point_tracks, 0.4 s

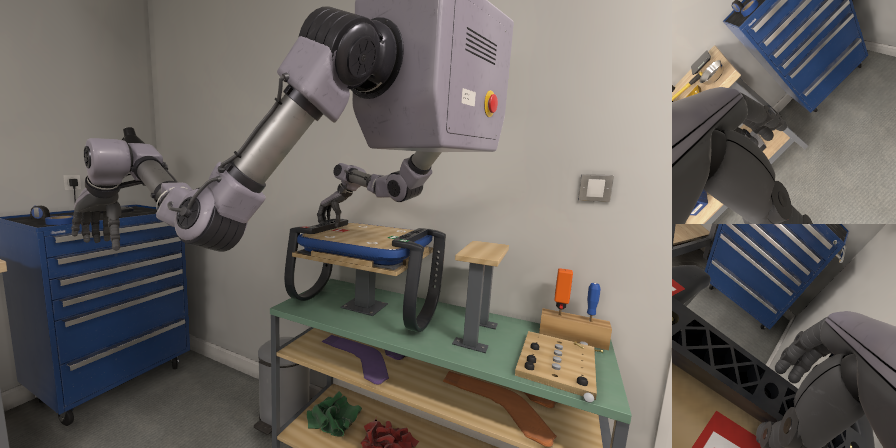R -27 -2 1495, -2 99 17, -87 -10 48, 50, tips 15 14 125, 23 79 126, 5 79 125, -14 79 122, -35 79 109. L -538 40 866, -2 99 17, 71 13 -69, 96, tips 15 12 123, 26 -105 124, 5 -106 125, -16 -106 122, -40 -102 103. Base. Camera 1263, 2 -99 -17
0: (328.8, 193.0, 1.475)
1: (335.8, 223.2, 1.478)
2: (321.2, 221.6, 1.512)
3: (0.015, 0.014, 0.125)
4: (0.023, 0.079, 0.126)
5: (0.005, 0.079, 0.125)
6: (-0.014, 0.079, 0.122)
7: (-0.035, 0.079, 0.109)
10: (103.0, 189.2, 0.845)
11: (114.9, 244.2, 0.826)
12: (100.7, 236.1, 0.905)
13: (0.015, 0.012, 0.123)
14: (0.026, -0.105, 0.124)
15: (0.005, -0.106, 0.125)
16: (-0.016, -0.106, 0.122)
17: (-0.040, -0.102, 0.103)
base: (0.000, 0.000, 0.000)

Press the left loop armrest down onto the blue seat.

0: (327.6, 193.8, 1.474)
1: (334.6, 224.0, 1.477)
2: (320.0, 222.4, 1.511)
4: (0.024, 0.079, 0.126)
5: (0.005, 0.079, 0.126)
7: (-0.035, 0.080, 0.109)
10: (103.0, 189.3, 0.845)
11: (114.8, 244.4, 0.826)
12: (100.7, 236.2, 0.905)
